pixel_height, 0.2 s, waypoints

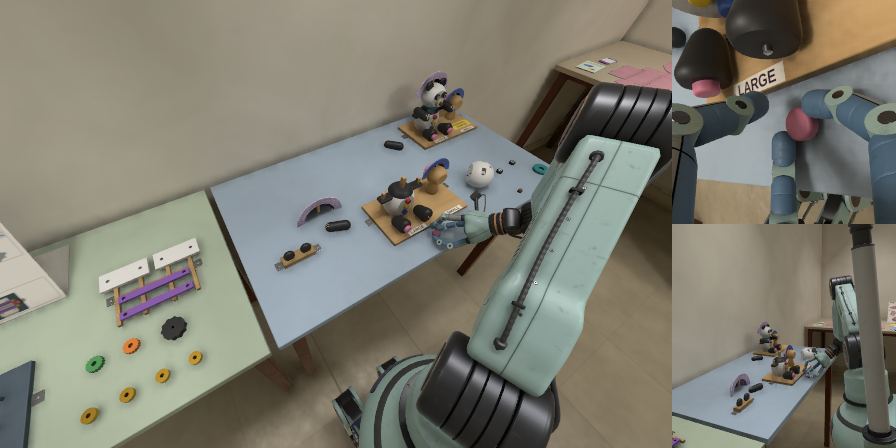R 307 649 481, -72 62 33, 56 79 -24, 26, tips 0 -20 146, 19 11 145, -18 10 146. Base. Head -31 52. Camera 675, 0 79 62, 100 0 0

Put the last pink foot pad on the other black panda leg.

R436229032500500500498t500499500i499500500m502500500 B500500500 E500500
